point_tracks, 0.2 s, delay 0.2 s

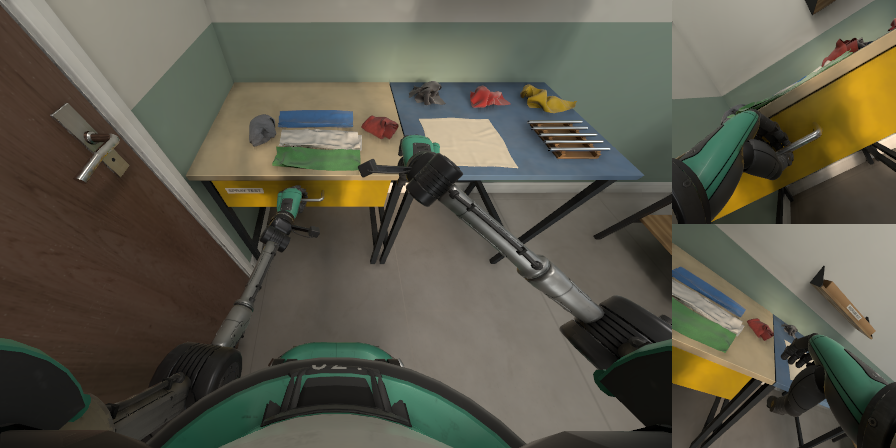R 162 -140 550, 7 16 99, 15 -98 15, 62, tips 14 8 124, 21 85 125, 4 85 126, -12 86 122, -28 88 109. L -111 -83 774, 18 -10 98, 0 99 10, 3, tips 16 -39 123, 21 -57 124, 5 -56 123, -13 -56 122, -27 -59 110. Base. Head 0 50. Camera 1298, 0 -55 -83
0: (415.0, 140.8, 0.432)
1: (399.2, 182.0, 0.544)
2: (402.9, 150.6, 0.556)
3: (0.014, 0.008, 0.124)
4: (0.021, 0.085, 0.125)
5: (0.004, 0.085, 0.126)
6: (-0.012, 0.086, 0.122)
7: (-0.028, 0.088, 0.109)
10: (289.7, 198.8, 0.656)
11: (302.9, 202.3, 0.775)
12: (302.9, 195.6, 0.773)
13: (0.016, -0.039, 0.123)
14: (0.021, -0.057, 0.124)
15: (0.005, -0.056, 0.123)
16: (-0.013, -0.056, 0.122)
17: (-0.027, -0.059, 0.110)
base: (0.000, 0.000, 0.000)
head: (0.001, 0.872)

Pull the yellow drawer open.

0: (415.2, 140.9, 0.431)
1: (399.3, 182.1, 0.543)
2: (403.0, 150.6, 0.555)
3: (0.015, 0.008, 0.124)
4: (0.021, 0.086, 0.125)
5: (0.004, 0.086, 0.126)
7: (-0.027, 0.087, 0.109)
10: (289.3, 201.5, 0.652)
11: (302.7, 204.1, 0.770)
12: (302.7, 198.3, 0.768)
13: (0.019, -0.063, 0.111)
14: (0.021, -0.044, 0.119)
15: (0.004, -0.053, 0.122)
17: (-0.028, -0.057, 0.109)
